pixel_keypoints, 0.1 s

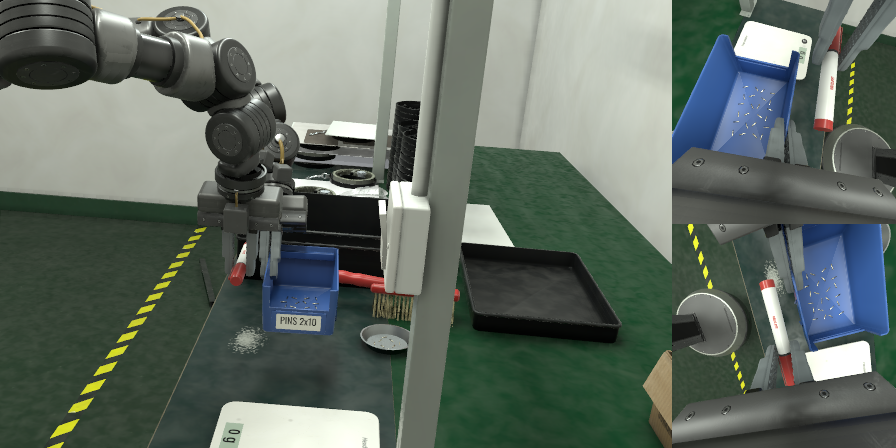R -138 59 1114, -7 87 49, 100 9 -2, 19. L -105 73 1213, -2 94 -34, -100 -3 -1, 3. Camera 626, 7 -94 -33

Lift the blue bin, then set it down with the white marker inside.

R405448500398558500411559500 L436462500426568500438568500
